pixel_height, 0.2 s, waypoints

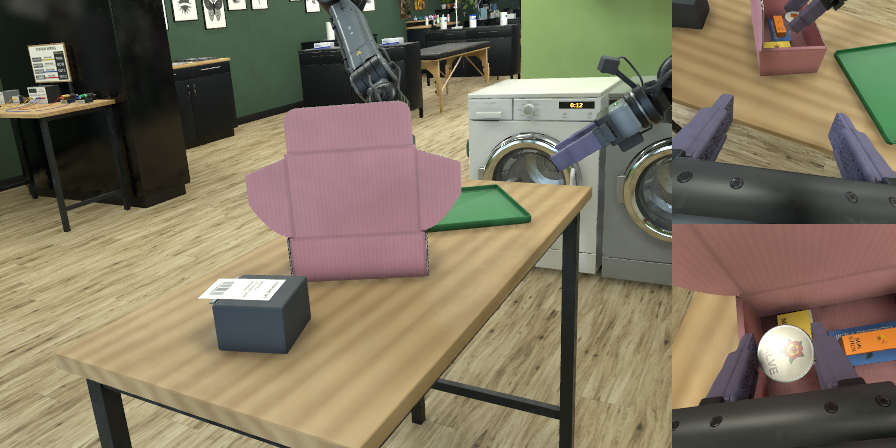R 78 333 1189, -6 74 -67, -100 0 9, 52. L 357 253 1079, -79 54 28, 36 4 93, 94. Base. Camera 460, -3 30 95, 100 9 0

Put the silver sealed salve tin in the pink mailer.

R385202127500500500492 L563153207
